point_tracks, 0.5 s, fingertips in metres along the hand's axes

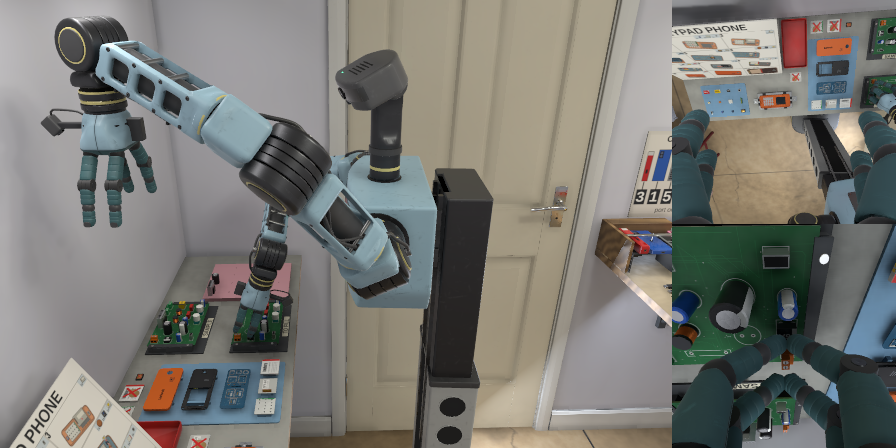R -232 264 1310, -35 87 34, 3 38 -93, 0, tips 18 -5 131, 19 10 131, -19 6 131, -19 -6 131. L -317 -36 769, 1 91 41, 5 -41 91, 112, tips 19 66 131, 19 -66 131, -19 -66 131, -19 66 131. Base. Camera 813, 0 -91 -41
0: (257.2, 288.0, 1.269)
1: (243.6, 325.2, 1.320)
2: (242.6, 329.6, 1.301)
3 thumb: (0.018, -0.005, 0.131)
4 index: (0.019, 0.010, 0.131)
5 middle: (-0.019, 0.006, 0.131)
6 ring: (-0.019, -0.006, 0.131)
10: (106.3, 118.7, 0.720)
11: (138.8, 183.9, 0.829)
12: (101.1, 216.8, 0.709)
13 thumb: (0.019, 0.066, 0.131)
14 index: (0.019, -0.066, 0.131)
15 middle: (-0.019, -0.066, 0.131)
16 ring: (-0.019, 0.066, 0.131)
base: (0.000, 0.000, 0.000)

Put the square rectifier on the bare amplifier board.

0: (257.4, 289.5, 1.271)
1: (243.8, 326.6, 1.322)
2: (242.8, 331.1, 1.303)
3 thumb: (0.018, 0.000, 0.129)
4 index: (0.019, 0.001, 0.128)
5 middle: (-0.019, -0.002, 0.128)
6 ring: (-0.019, 0.001, 0.128)
10: (106.5, 118.6, 0.720)
11: (138.9, 183.9, 0.829)
12: (101.2, 216.7, 0.709)
